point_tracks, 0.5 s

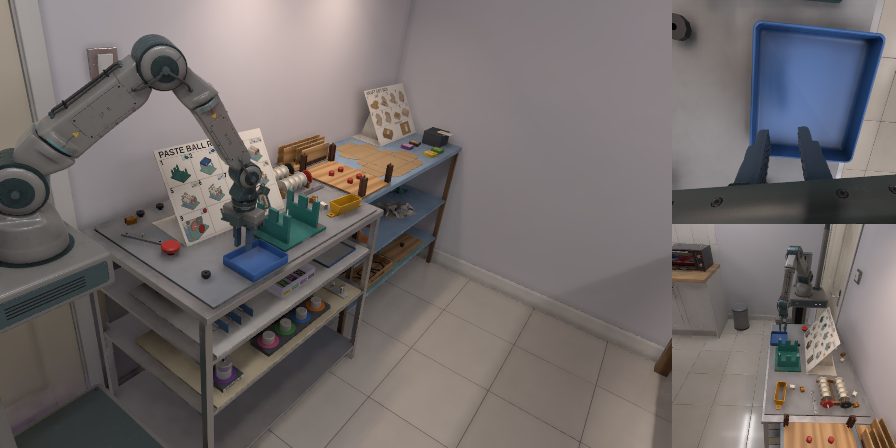R -269 58 1335, -12 87 48, 89 31 -33, 27. Base. Camera 804, 12 -87 -48
0: (243.1, 206.4, 1.277)
1: (235.5, 240.5, 1.343)
2: (248.8, 245.7, 1.327)
base: (0.000, 0.000, 0.000)

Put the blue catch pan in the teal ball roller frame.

0: (240.1, 210.1, 1.246)
1: (230.9, 248.6, 1.294)
2: (247.4, 246.5, 1.313)
